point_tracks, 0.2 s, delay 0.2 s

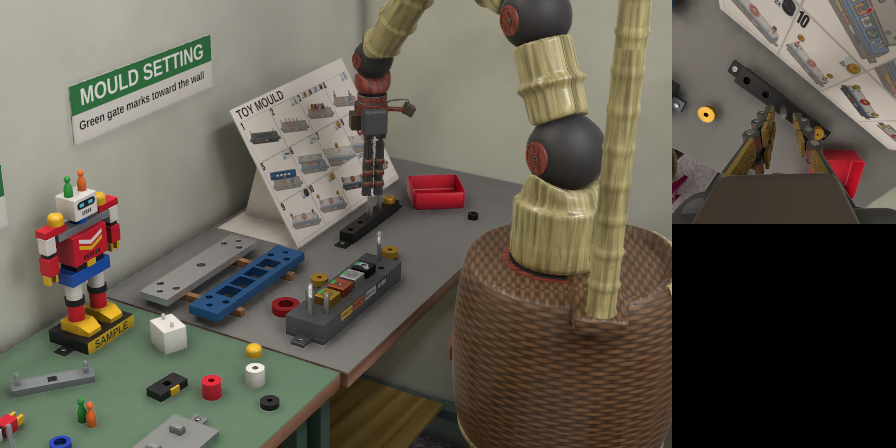R 75 -89 2400, 0 91 41, -17 -40 90, 27. Base. Camera 1017, 0 -91 -42
0: (370.5, 129.7, 2.351)
1: (371.7, 185.9, 2.379)
2: (367.5, 177.9, 2.421)
base: (0.000, 0.000, 0.000)

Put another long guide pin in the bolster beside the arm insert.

0: (370.2, 133.3, 2.353)
1: (371.3, 189.5, 2.382)
2: (367.1, 181.4, 2.424)
